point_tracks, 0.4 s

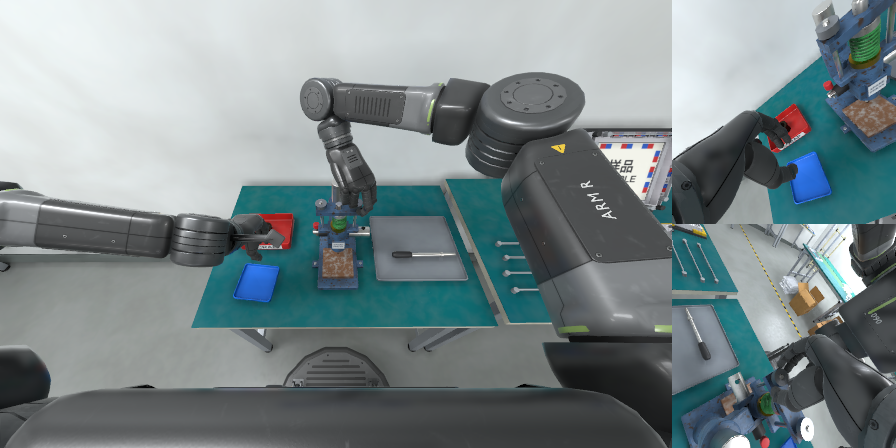R 48 -51 524, -1 61 79, 55 66 -51, 30, tips 15 24 124, 23 70 125, 6 70 125, -10 40 66, -22 39 59. L -185 58 549, 0 61 79, 1 79 -61, 32, tips 15 -23 124, 24 -70 125, 7 -70 125, -10 -40 66, -21 -39 59. Base. Head 0 52. Camera 1442, 0 -61 -79
0: (360.3, 158.2, 0.429)
1: (349.1, 195.0, 0.537)
2: (362.0, 208.1, 0.511)
3: (0.015, 0.024, 0.124)
4: (0.023, 0.070, 0.125)
5: (0.006, 0.070, 0.125)
6: (-0.010, 0.040, 0.066)
7: (-0.022, 0.039, 0.059)
10: (243.9, 215.8, 0.453)
11: (257.3, 256.3, 0.533)
12: (261.6, 238.0, 0.564)
13: (0.015, -0.023, 0.124)
14: (0.024, -0.070, 0.125)
15: (0.007, -0.070, 0.125)
16: (-0.010, -0.040, 0.066)
17: (-0.021, -0.039, 0.059)
base: (0.000, 0.000, 0.000)
head: (-0.001, 0.908)

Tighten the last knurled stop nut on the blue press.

0: (360.7, 158.0, 0.430)
1: (348.6, 195.6, 0.536)
2: (363.7, 207.1, 0.513)
3: (0.015, 0.025, 0.124)
4: (0.023, 0.069, 0.125)
7: (-0.021, 0.039, 0.059)
10: (244.4, 215.8, 0.453)
11: (257.7, 256.2, 0.533)
12: (261.9, 238.0, 0.564)
13: (0.015, -0.023, 0.125)
16: (-0.010, -0.040, 0.065)
